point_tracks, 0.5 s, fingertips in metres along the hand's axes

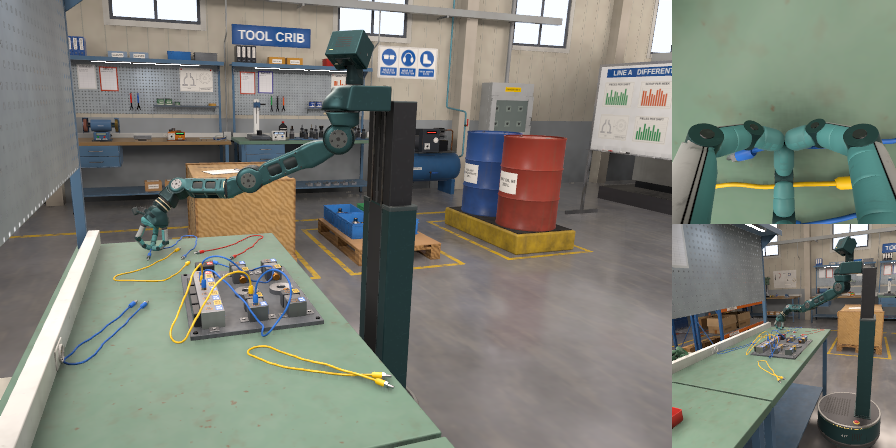R -662 92 1835, -21 95 22, 74 1 67, 3, tips 0 -9 138, 9 5 138, -8 5 138. Base. Camera 1414, 2 -97 -24
0: (155.1, 216.6, 1.809)
1: (147.4, 248.6, 1.828)
2: (153.7, 248.5, 1.843)
3 thumb: (0.000, -0.009, 0.138)
4 index: (0.009, 0.005, 0.138)
5 middle: (-0.008, 0.005, 0.138)
base: (0.000, 0.000, 0.000)

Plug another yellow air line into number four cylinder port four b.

0: (154.9, 220.3, 1.812)
1: (146.4, 251.6, 1.834)
2: (152.0, 251.7, 1.846)
3 thumb: (0.000, -0.002, 0.133)
4 index: (-0.001, -0.001, 0.131)
5 middle: (0.001, -0.001, 0.131)
